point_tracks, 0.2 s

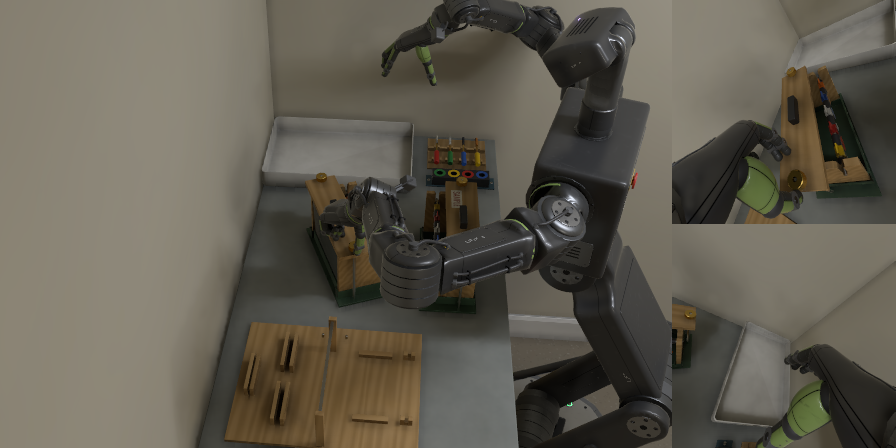R 171 -346 1972, 1 74 67, -92 -25 30, 96, tips 15 -12 123, 21 106 124, 4 106 125, -13 107 122, -28 104 102. L 23 35 1778, 1 74 67, 62 52 -59, 46, tips 14 -13 125, 23 -75 126, 6 -75 125, -10 -40 66, -21 -39 59. Base. Camera 1390, -1 -74 -67
0: (410.9, 28.9, 1.892)
1: (432.0, 80.0, 1.955)
2: (385.1, 70.0, 1.990)
3: (0.015, -0.012, 0.123)
4: (0.021, 0.106, 0.124)
5: (0.004, 0.106, 0.125)
6: (-0.013, 0.107, 0.122)
7: (-0.028, 0.104, 0.102)
10: (346.2, 196.2, 1.698)
11: (356.0, 248.3, 1.759)
12: (336.4, 231.5, 1.798)
13: (0.014, -0.013, 0.125)
14: (0.023, -0.075, 0.126)
15: (0.006, -0.075, 0.125)
16: (-0.010, -0.040, 0.066)
17: (-0.021, -0.039, 0.059)
base: (0.000, 0.000, 0.000)

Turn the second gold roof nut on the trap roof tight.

0: (410.5, 29.0, 1.892)
1: (431.6, 80.2, 1.955)
2: (384.7, 70.2, 1.990)
10: (340.2, 194.5, 1.703)
11: (349.5, 245.9, 1.765)
12: (331.5, 230.3, 1.801)
13: (0.010, -0.018, 0.125)
